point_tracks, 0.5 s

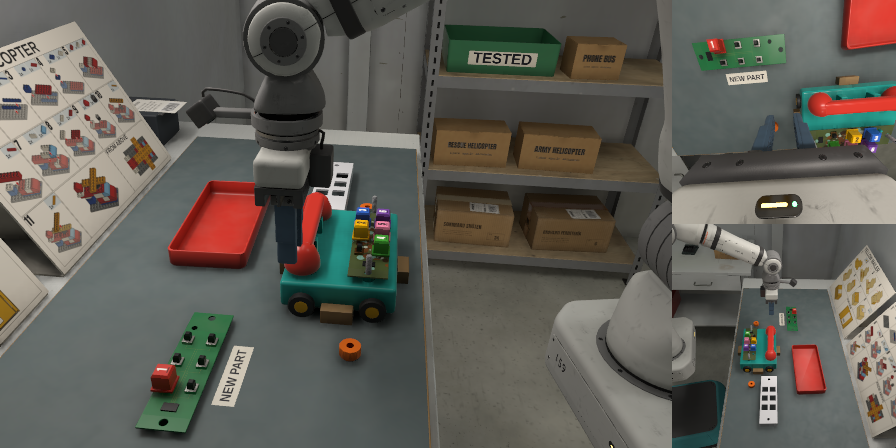R -50 22 624, -2 87 49, 10 -48 87, 26. Camera 464, 2 -87 -49
0: (286.7, 139.6, 0.565)
1: (285.6, 253.8, 0.604)
2: (292.8, 232.1, 0.644)

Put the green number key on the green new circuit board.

0: (380.0, 121.8, 0.640)
1: (374.3, 224.3, 0.679)
2: (375.7, 206.4, 0.719)
